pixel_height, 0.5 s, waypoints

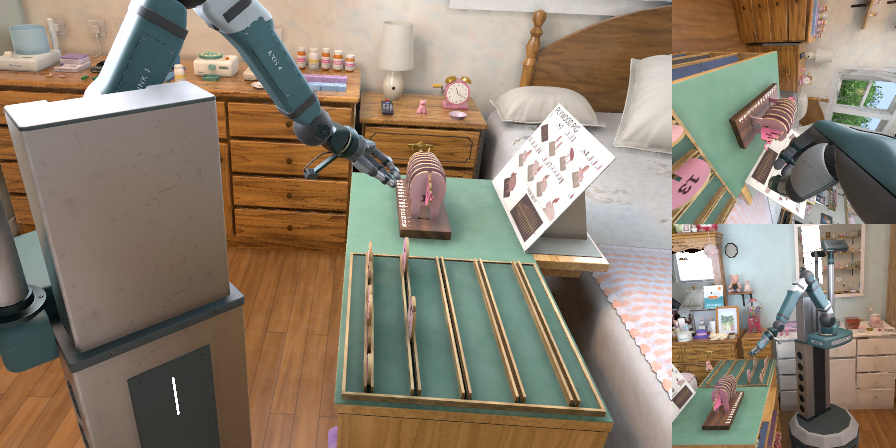R 137 491 1088, 75 64 -16, 20 1 98, 9, tips 15 35 124, 21 59 125, 4 59 125. Base. Camera 706, 2 49 87, 100 -3 0

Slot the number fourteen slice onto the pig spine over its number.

R390179215500500500499t500500500i500500500m500500500 B563496435
